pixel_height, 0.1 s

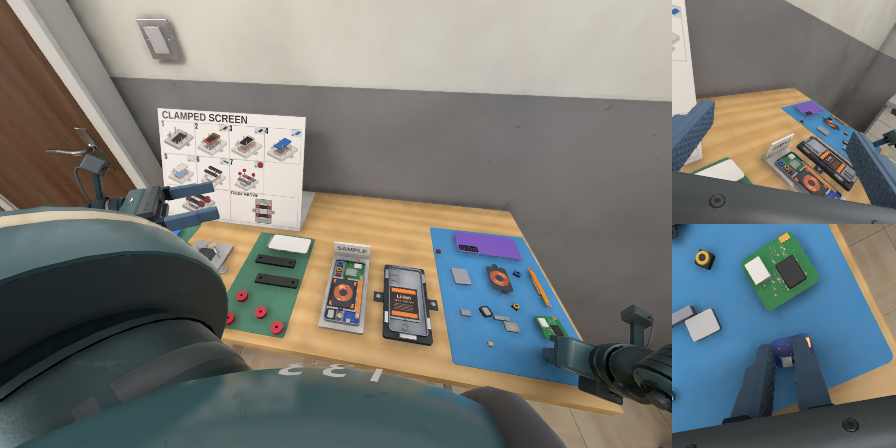R 424 495 154, 17 90 40, 92 1 -39, 17. L -234 263 345, 89 7 45, 46 -17 -87, 110. Base. Camera 512, 0 68 73, 100 0 0

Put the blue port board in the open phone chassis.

R556356017500500500497 B500500500
